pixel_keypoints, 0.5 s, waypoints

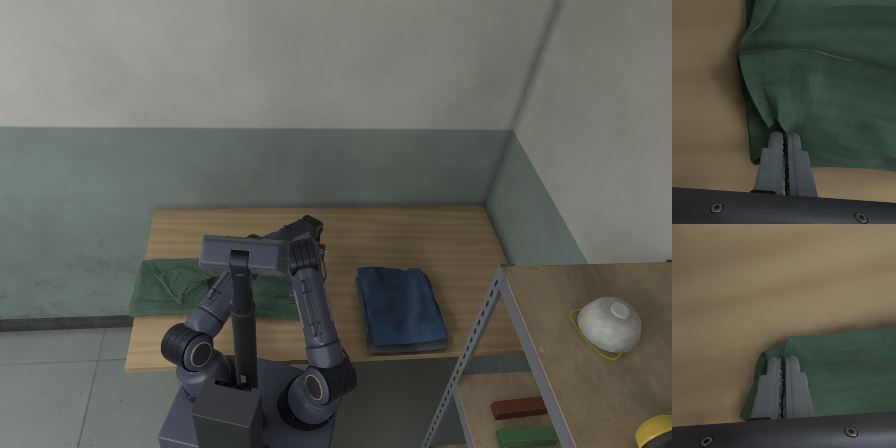R -108 311 1941, -7 71 70, -100 -10 0, 2. L -103 169 2090, -7 71 70, -99 -10 1, 2. Base. Camera 1603, 8 -71 -70

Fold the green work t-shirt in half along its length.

R460585487467617487458617488 L464518487464552488467552488 B500500500
